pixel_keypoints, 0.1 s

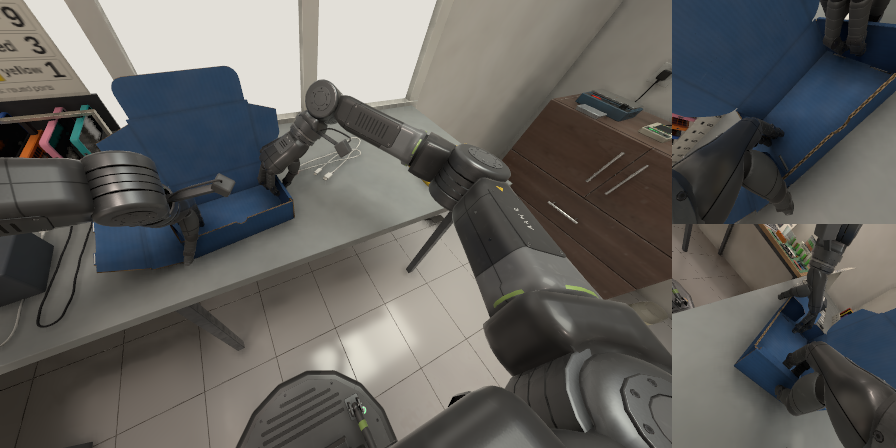R -139 -91 559, -23 53 82, -81 36 -46, 3, tips 15 40 122, 25 58 125, 2 58 124, -10 42 57, -22 42 51. L -290 33 470, -7 73 68, 42 64 -65, 95, tips -2 4 120, 21 -103 125, 3 -110 124, -11 -100 123, -28 -103 103. Base. Head -24 40. Camera 445, 10 -61 -79

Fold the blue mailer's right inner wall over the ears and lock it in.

R453384518448443499441444503t503529485i496484493m502484491r499501499l500500500 L340453511363552508362500502t500499500i500498499m498505501r502500500l500499500 B500500500
